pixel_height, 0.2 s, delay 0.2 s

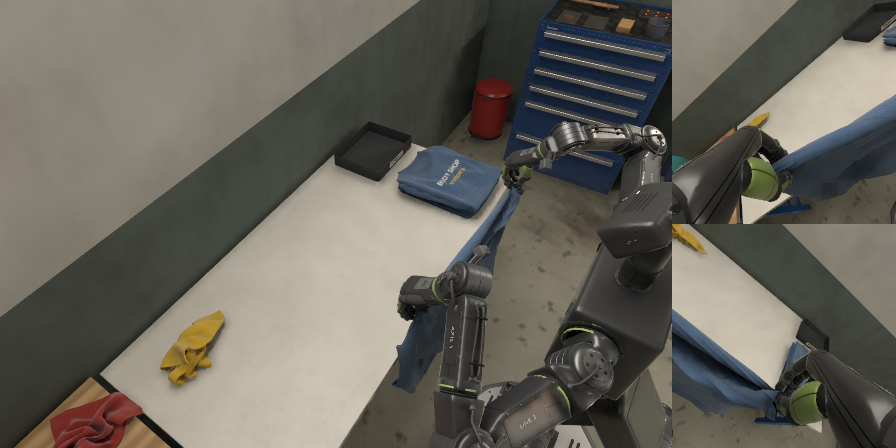R 476 942 1019, 5 100 -2, -80 6 59, 0, tips 16 43 122, 21 58 125, 4 58 125, -13 54 122, -28 55 109. L 143 909 581, 4 100 -2, 80 -5 -60, 0, tips 16 -43 122, 21 -58 125, 4 -58 124, -13 -54 122, -28 -57 109. Base. Camera 1294, -4 73 69, 100 6 0

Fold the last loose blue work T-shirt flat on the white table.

R514184352500500500499t500508497i499494498m500497499r500500500l500500500 L421308386500500500500t500493497i499507498m500500500r500500500l500499500 B539500500
